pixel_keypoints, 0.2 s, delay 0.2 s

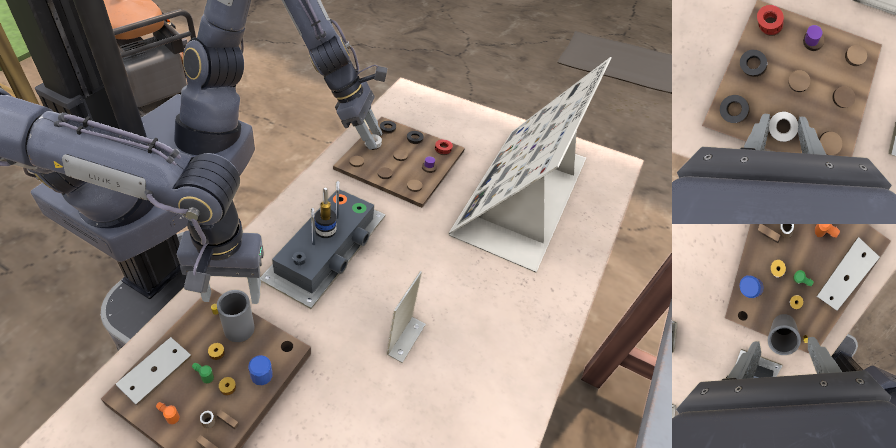R -164 108 815, -1 68 73, -100 -4 2, 66. L 90 -205 1240, 46 70 54, -30 70 -65, 39. Base. Camera 806, 1 -68 -73

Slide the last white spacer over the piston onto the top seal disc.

R383527500 L512300478532374481538355476 B500500500
